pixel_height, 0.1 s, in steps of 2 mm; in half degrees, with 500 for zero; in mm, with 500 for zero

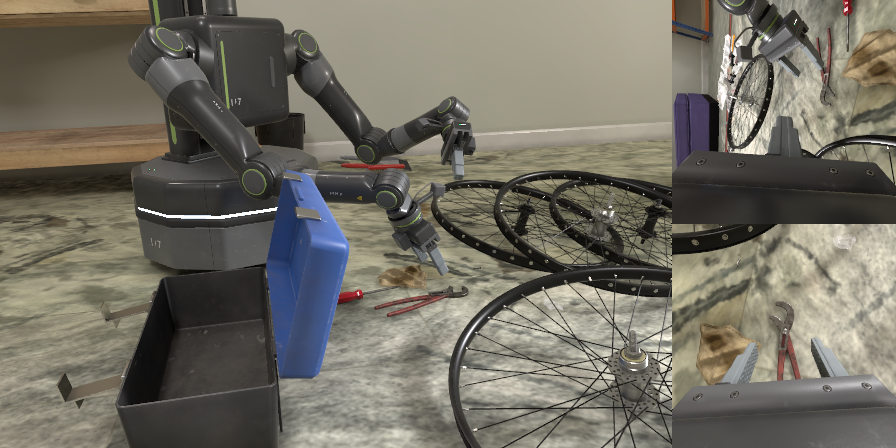R 196 442 997, 46 87 19, 38 0 -92, 69. L 281 280 1139, -9 59 -80, -12 80 59, 0. Camera 536, -1 33 94, 100 4 0

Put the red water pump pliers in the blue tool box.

R431265042 L458177123500500500500
